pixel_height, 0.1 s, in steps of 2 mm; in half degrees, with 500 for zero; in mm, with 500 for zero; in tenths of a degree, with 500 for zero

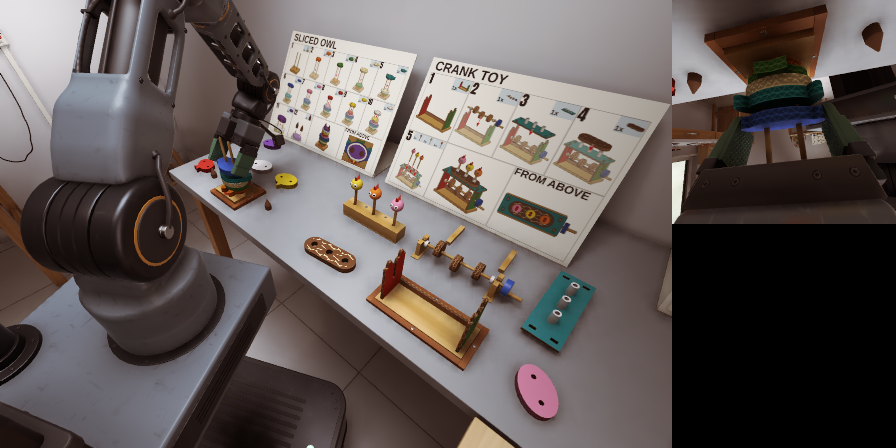R -255 389 649, -43 78 -46, 73 0 -69, 85. Base. Camera 1227, -1 67 75, 100 2 0

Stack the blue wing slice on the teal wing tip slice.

R227162419500500500509 B500500500
